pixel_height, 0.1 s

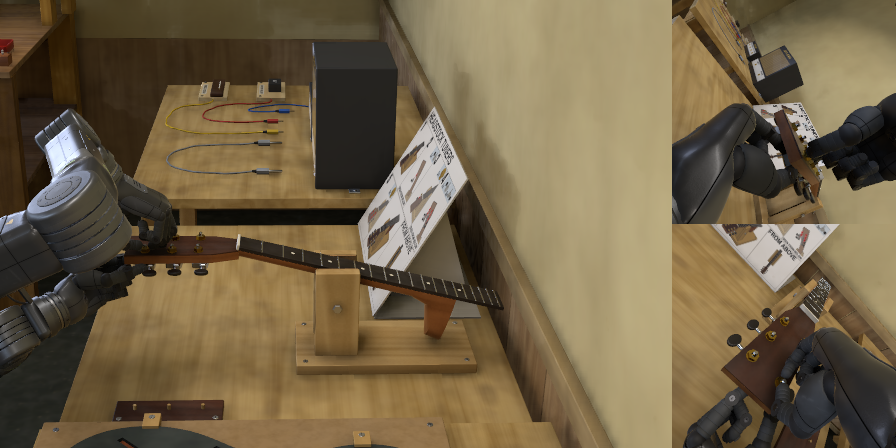R -282 671 1459, -1 100 1, 96 1 27, 1, tips 17 34 106, 18 57 108, 6 43 68, -10 42 60, -22 41 54. L -295 692 1463, 96 -27 6, 6 -1 -100, 5, tips 14 -32 124, 16 -59 125, 7 -45 63, -10 -43 56, -22 -42 51. Base. Camera 865, 1 39 92, 100 -2 0

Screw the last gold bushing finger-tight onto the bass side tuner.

R144252194499547499499t502510495i502489494m500501499r500500500l501500499 L138261176500500500495t506482494i503519492m500500500r500500500l500500500 B500500500
